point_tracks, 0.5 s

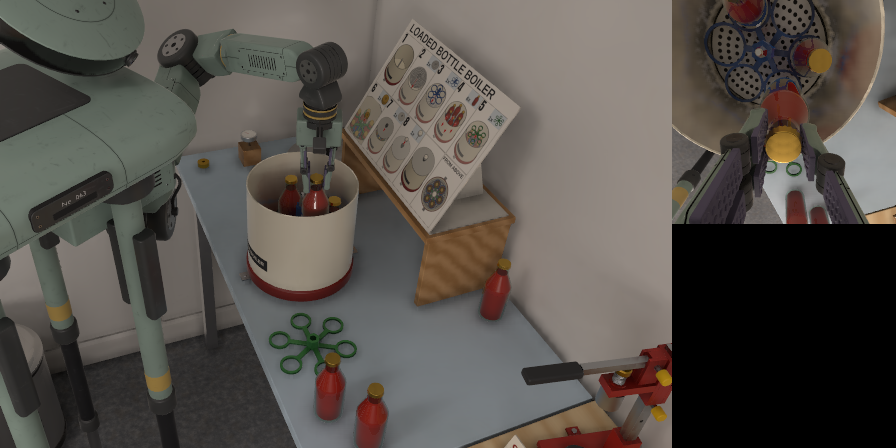R -38 -88 1360, -5 77 63, 100 3 5, 26. Base. Camera 1810, 6 -78 -63
0: (318.2, 126.2, 1.284)
1: (304.3, 178.2, 1.359)
2: (327.4, 179.0, 1.361)
base: (0.000, 0.000, 0.000)

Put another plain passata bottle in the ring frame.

0: (316.7, 153.8, 1.323)
1: (305.3, 202.9, 1.398)
2: (323.5, 203.6, 1.399)
